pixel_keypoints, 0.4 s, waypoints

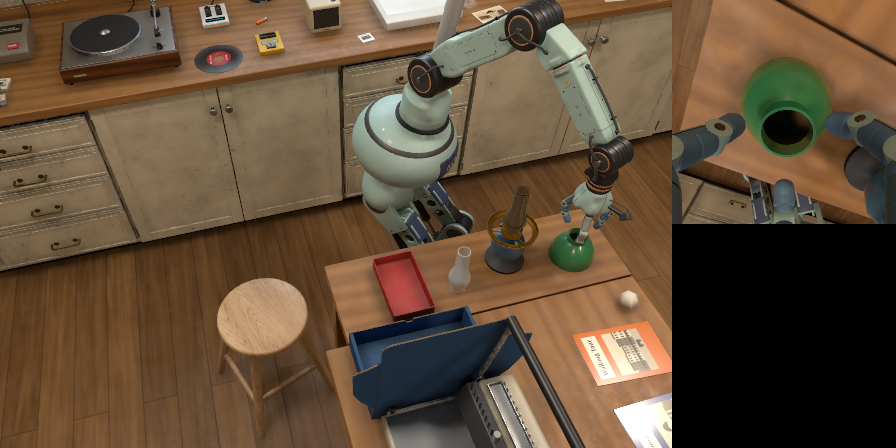R 636 8 1614, 3 66 75, -99 15 -9, 68, tips 0 -42 147, 38 22 147, -35 20 147. Base. Camera 2130, -3 -66 -75

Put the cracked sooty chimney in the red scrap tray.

R760375428772435419731441427t500499500i500499500m497501500 B500500500
